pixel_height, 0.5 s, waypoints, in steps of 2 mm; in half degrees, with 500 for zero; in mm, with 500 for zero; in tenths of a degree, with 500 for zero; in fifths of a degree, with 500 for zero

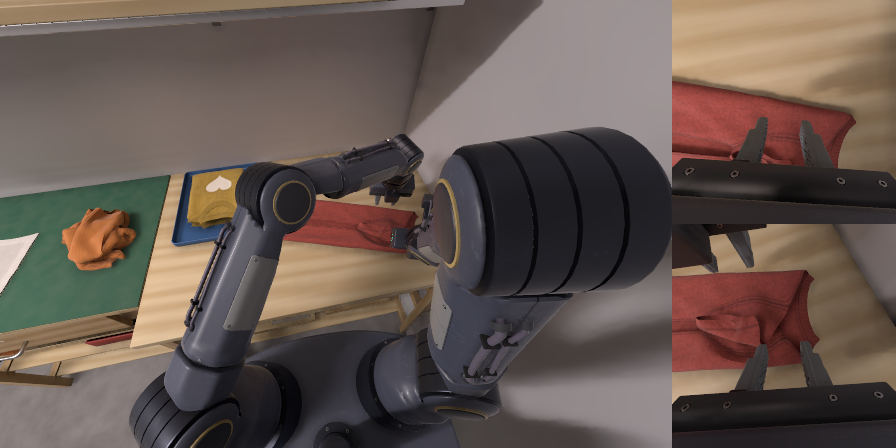R 193 580 365, 6 83 56, 99 0 -11, 37. L 147 574 495, 1 97 25, 100 0 -6, 37. Base. Head -9 54. Camera 1452, 0 81 58, 100 0 0

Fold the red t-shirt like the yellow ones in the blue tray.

R404243421504501500500 L407207421503507500500 B500500500 E499499
